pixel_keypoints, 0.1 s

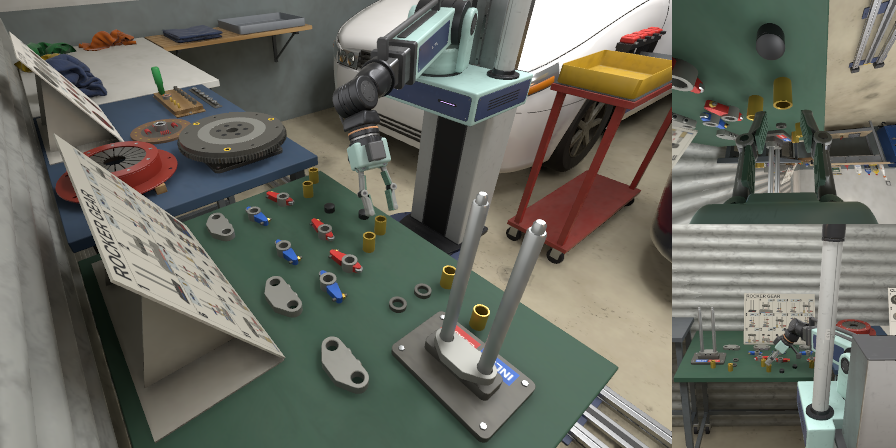R 93 -37 778, 24 97 5, 93 -24 29, 40. Camera 1264, -2 -80 -60

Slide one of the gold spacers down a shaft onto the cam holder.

R530398512
